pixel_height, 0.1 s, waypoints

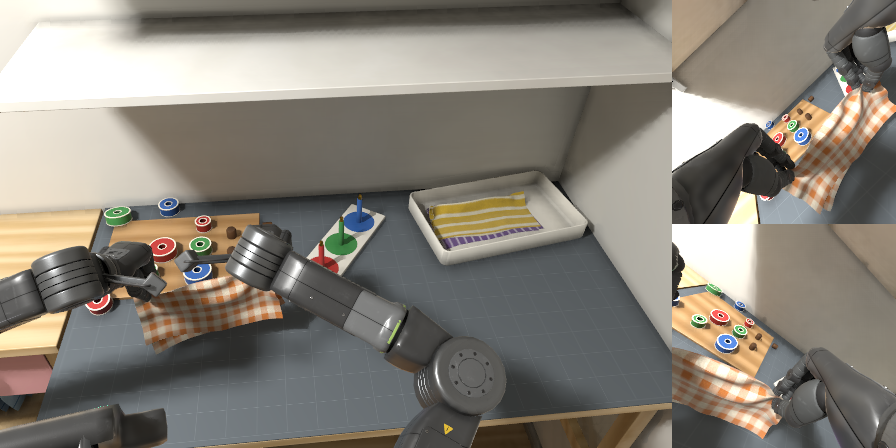R -126 696 653, -2 98 18, -8 -18 98, 0, tips 15 32 124, 21 45 124, 4 46 125, -12 47 122, -28 49 109. L -309 696 610, 1 98 18, -10 18 -98, 0, tips 15 -38 125, 22 -50 125, 5 -50 125, -12 -47 122, -28 -49 110. Base. Camera 855, 0 67 74, 100 -1 0

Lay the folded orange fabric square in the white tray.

R267266165502499500500t501516495i498494498m500497499r500501500l500500500 L154285166502500499500t502483494i498509496m500503498r500500500l500500500 B499501500
